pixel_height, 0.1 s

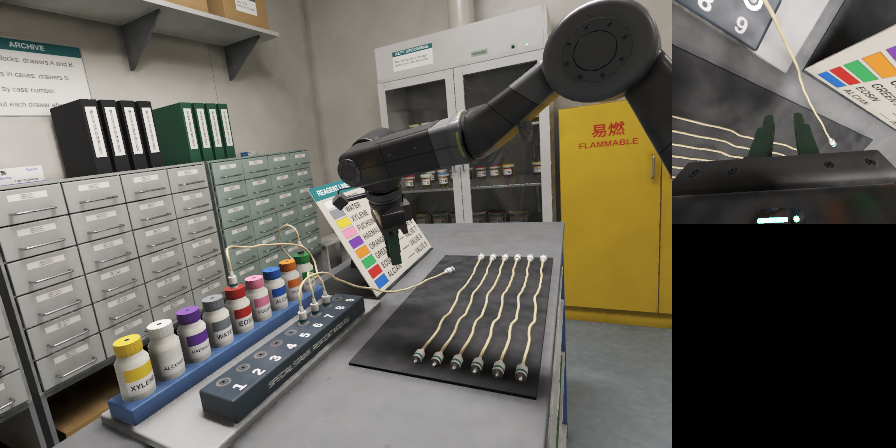R 91 233 801, 7 96 26, -11 -26 96, 23. Base. Camera 356, -2 19 98, 99 13 0

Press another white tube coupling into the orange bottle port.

R402251118501491484500 B500500500
